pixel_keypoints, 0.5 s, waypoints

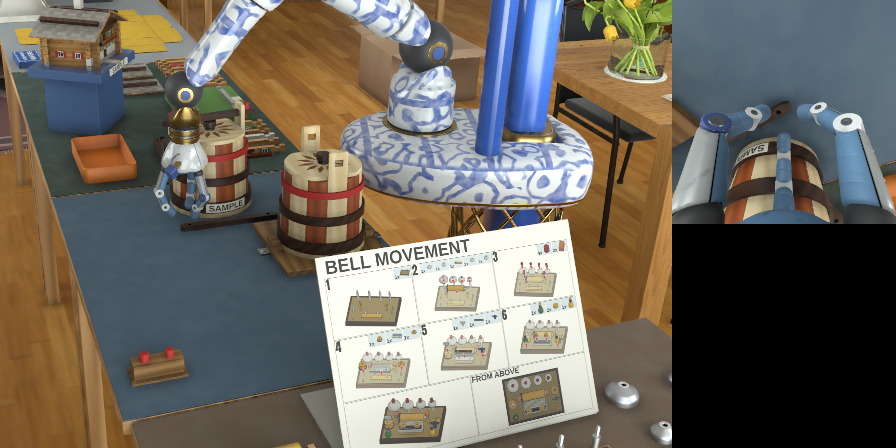R -309 -33 1948, -6 90 43, -79 -31 54, 36, tips 0 -26 146, 22 13 147, -22 13 146. Base. Camera 899, 4 -90 -44

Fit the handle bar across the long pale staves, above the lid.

R350406505358492506342481504t500501500i498499500m502499500 B500500500
